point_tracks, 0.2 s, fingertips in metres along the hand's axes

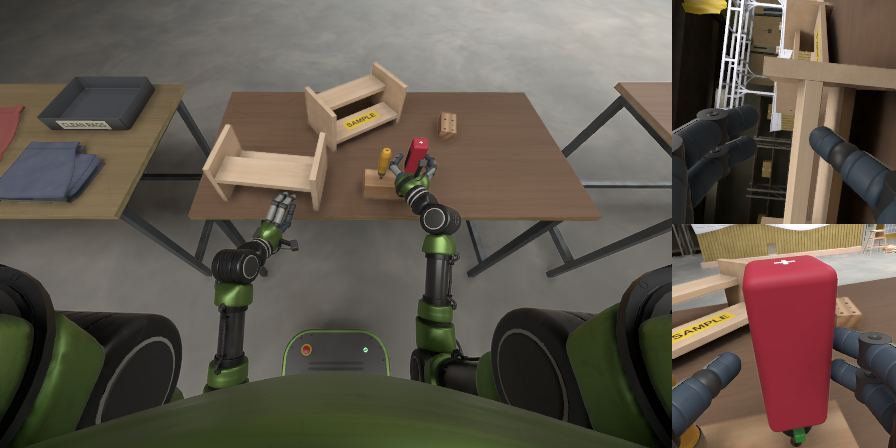R 229 -192 725, 22 -76 61, 97 19 -12, 58, tips 0 -38 145, 12 38 147, -12 36 146. L -128 -59 685, 38 -82 43, 1 47 88, 34, tips 0 26 146, 12 -25 147, -12 -25 147. Base. Head 0 60. Camera 700, 0 -50 -87
0: (410.8, 185.4, 0.652)
1: (399.0, 156.5, 0.730)
2: (425.4, 160.5, 0.721)
3 thumb: (0.000, -0.038, 0.145)
4 index: (0.012, 0.038, 0.147)
5 middle: (-0.012, 0.036, 0.146)
10: (268.0, 238.2, 0.633)
11: (291.0, 207.3, 0.709)
12: (287.6, 196.7, 0.661)
13 thumb: (0.000, 0.026, 0.146)
14 index: (0.012, -0.025, 0.147)
15 middle: (-0.012, -0.025, 0.147)
base: (0.000, 0.000, 0.000)
head: (0.000, 1.050)

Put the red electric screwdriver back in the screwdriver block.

0: (410.5, 190.2, 0.640)
1: (398.5, 160.3, 0.718)
2: (425.4, 164.5, 0.709)
3 thumb: (0.000, -0.037, 0.145)
4 index: (0.012, 0.037, 0.147)
5 middle: (-0.012, 0.037, 0.146)
head: (-0.002, 1.051)
